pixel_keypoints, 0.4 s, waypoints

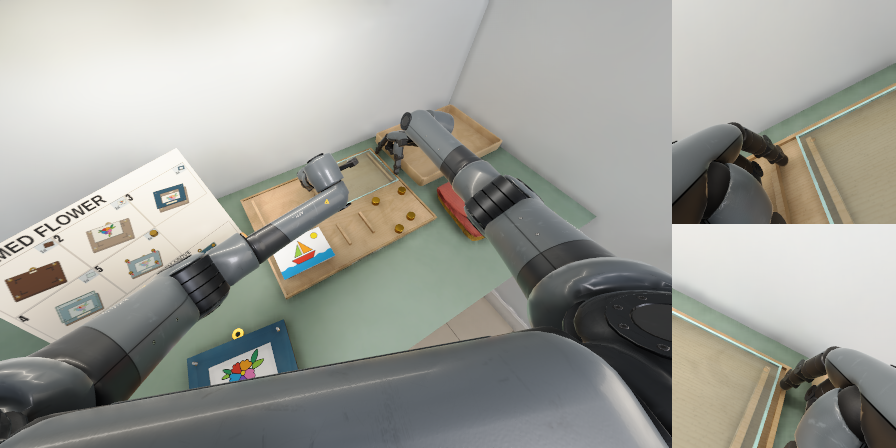R 180 -221 876, -15 59 79, -40 -77 50, 65, tips 17 -9 123, 29 101 125, 6 44 75, -13 40 67. L -52 -110 804, 14 47 87, 59 67 -45, 64, tips 17 8 123, 29 -101 125, 6 -44 75, -13 -40 67. Base. Head -9 57. Camera 1410, 0 -54 -84

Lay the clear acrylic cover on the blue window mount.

R560361503555420500542393506t500500500i500500500m500500500r500500500 L474414513490463512475439511t500500499i500500500m500500499r500501500 B500500500
